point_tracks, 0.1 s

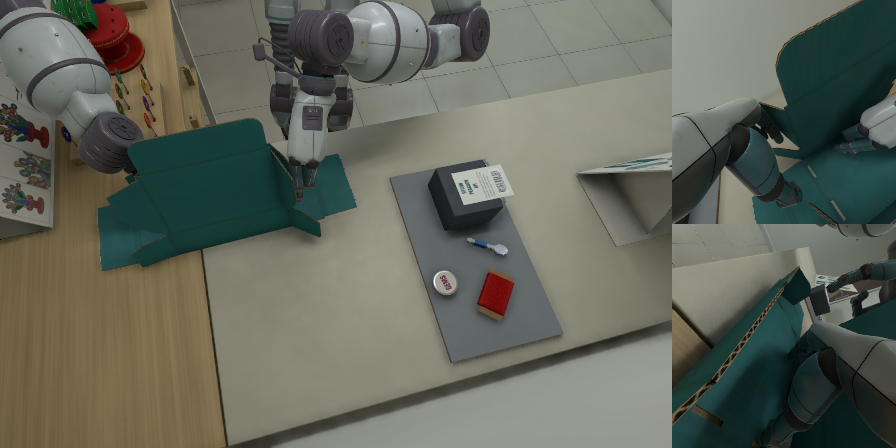R -257 2 857, 13 82 56, 96 -24 12, 82, tips 21 -13 151, 22 124 154, 9 55 93. L -78 -98 788, -20 47 86, -10 -88 45, 52, tips 22 -8 154, 22 -106 156, 8 -54 93. Base. Camera 1633, 4 -40 -92
0: (196.5, 173.9, 0.791)
1: (190.7, 229.5, 0.851)
2: (238.6, 218.1, 0.863)
3: (0.021, -0.013, 0.151)
4: (0.022, 0.124, 0.154)
5: (0.009, 0.055, 0.093)
10: (303.4, 132.7, 0.684)
11: (294.2, 158.3, 0.804)
12: (296.3, 188.5, 0.772)
13: (0.022, -0.008, 0.154)
14: (0.022, -0.106, 0.156)
15: (0.008, -0.054, 0.093)
base: (0.000, 0.000, 0.000)

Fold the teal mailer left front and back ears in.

0: (201.2, 177.0, 0.802)
1: (197.7, 230.5, 0.864)
2: (238.3, 221.0, 0.876)
3: (0.026, -0.009, 0.151)
4: (0.028, 0.118, 0.156)
5: (0.009, 0.055, 0.094)
10: (319.5, 132.9, 0.688)
11: (310.4, 166.3, 0.799)
12: (308.8, 178.8, 0.785)
13: (0.024, -0.037, 0.151)
14: (0.025, -0.078, 0.153)
15: (0.008, -0.053, 0.089)
